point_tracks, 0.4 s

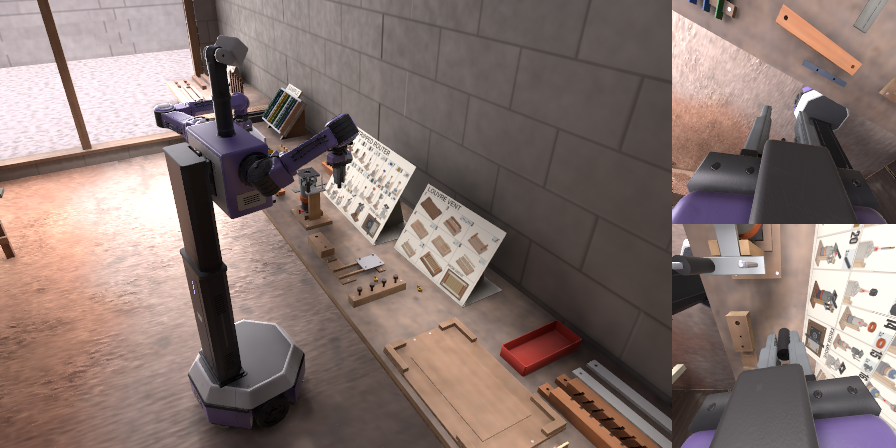R 14 -184 1987, 1 85 52, 80 -32 51, 17. L -443 -386 2307, 1 85 53, 71 37 -60, 34. Base. Camera 1131, -1 -85 -52
0: (338.1, 152.2, 1.925)
1: (334.7, 180.2, 1.978)
2: (341.8, 177.8, 1.997)
10: (240.8, 119.4, 2.243)
11: (246.9, 144.8, 2.290)
12: (240.3, 141.8, 2.323)
base: (0.000, 0.000, 0.000)

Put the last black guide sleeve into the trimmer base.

0: (321.0, 136.6, 1.951)
1: (319.6, 164.1, 2.008)
2: (323.5, 162.9, 2.018)
10: (240.7, 119.4, 2.243)
11: (246.9, 144.8, 2.290)
12: (240.3, 141.8, 2.323)
